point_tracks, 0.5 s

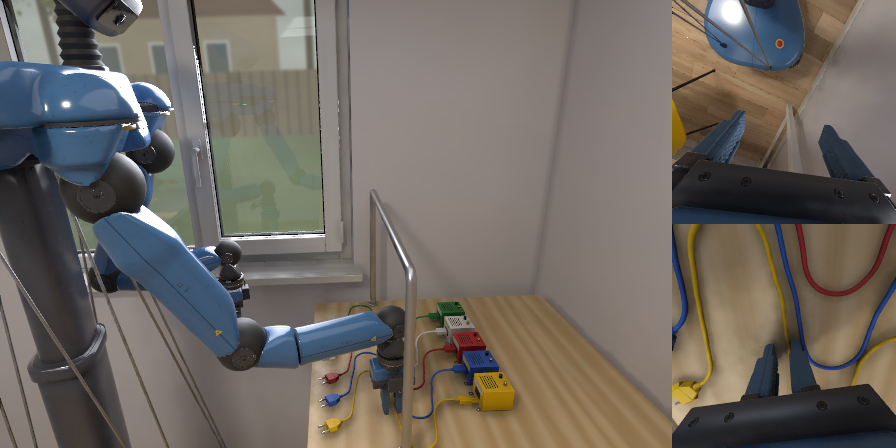R 130 426 928, 4 95 32, 99 -7 9, 19. L -296 295 1186, 3 95 32, -27 -30 92, 94. Base. Camera 1595, -3 -95 -32
0: (391.0, 361.9, 0.890)
1: (382.5, 405.6, 0.926)
2: (398.7, 403.9, 0.929)
10: (231.4, 285.5, 1.148)
11: (235.3, 311.9, 1.239)
12: (236.9, 331.9, 1.134)
base: (0.000, 0.000, 0.000)

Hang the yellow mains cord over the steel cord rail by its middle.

0: (389.2, 357.5, 0.906)
1: (384.4, 400.0, 0.944)
2: (392.7, 399.2, 0.946)
10: (231.7, 285.4, 1.149)
11: (235.5, 311.8, 1.239)
12: (237.1, 331.8, 1.135)
